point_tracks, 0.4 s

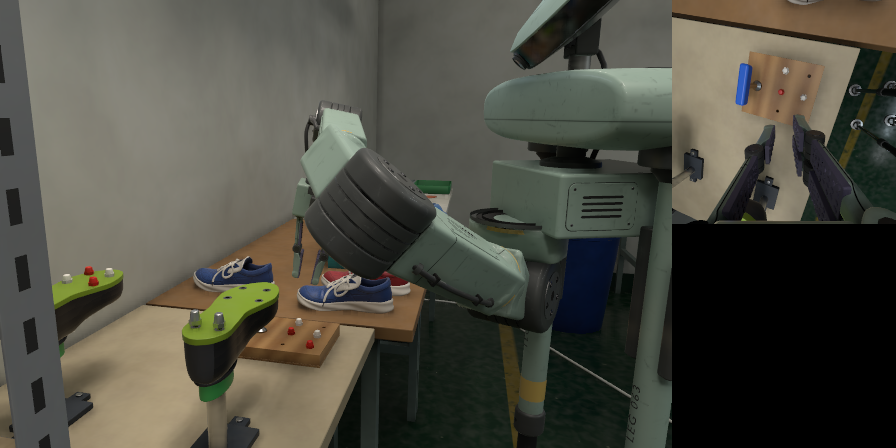R -49 76 886, -20 94 28, 98 21 1, 21. Camera 420, 0 -98 -21
0: (320.3, 200.4, 0.852)
1: (294.5, 264.9, 0.886)
2: (318.2, 270.0, 0.886)

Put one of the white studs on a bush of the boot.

0: (318.3, 232.8, 0.903)
1: (303.4, 297.9, 0.927)
2: (326.2, 297.5, 0.935)
